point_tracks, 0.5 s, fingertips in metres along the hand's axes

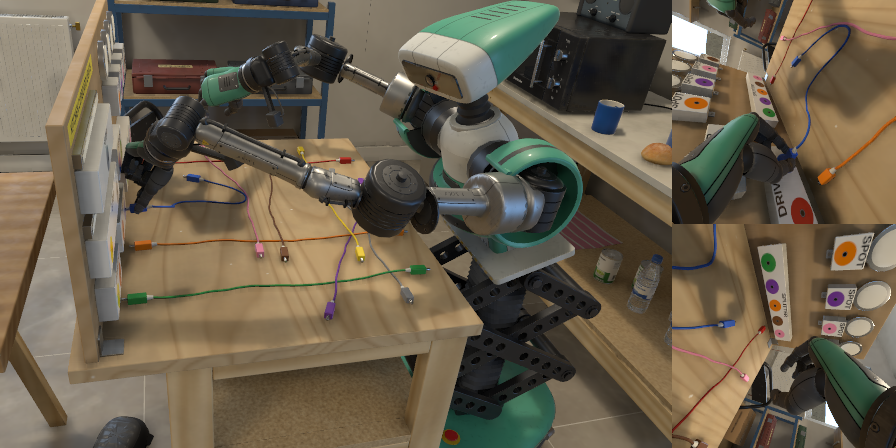R -252 -238 1245, -27 21 94, -95 8 -29, 18, tips 15 24 124, 15 69 125, 6 44 74, -10 40 66, -21 39 60. L -339 -37 1013, -51 80 31, 26 49 -83, 1, tips 17 -35 124, 16 -57 126, 6 -45 63, -10 -43 56, -21 -42 50. Base. Camera 569, 9 -86 -50
0: (220.9, 86.9, 1.132)
1: (224.9, 110.8, 1.250)
2: (206.9, 111.2, 1.239)
3 thumb: (0.015, 0.024, 0.124)
4 index: (0.015, 0.069, 0.125)
5 middle: (0.006, 0.044, 0.074)
6 ring: (-0.010, 0.040, 0.066)
7 little: (-0.021, 0.039, 0.060)
10: (167.6, 142.6, 0.975)
11: (138.2, 204.1, 1.004)
12: (138.5, 198.5, 1.022)
13 thumb: (0.017, -0.035, 0.124)
14 index: (0.016, -0.057, 0.126)
15 middle: (0.006, -0.045, 0.063)
16 ring: (-0.010, -0.043, 0.056)
17 little: (-0.021, -0.042, 0.050)
base: (0.000, 0.000, 0.000)

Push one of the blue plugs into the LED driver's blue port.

0: (219.6, 87.8, 1.132)
1: (223.8, 111.5, 1.250)
2: (205.9, 111.9, 1.240)
3 thumb: (0.015, 0.023, 0.124)
4 index: (0.015, 0.070, 0.125)
7 little: (-0.021, 0.039, 0.059)
10: (162.0, 145.5, 0.971)
11: (133.2, 207.3, 1.000)
12: (133.5, 201.9, 1.017)
13 thumb: (0.020, -0.068, 0.108)
14 index: (0.023, -0.025, 0.108)
16 ring: (-0.010, -0.042, 0.056)
17 little: (-0.022, -0.042, 0.051)
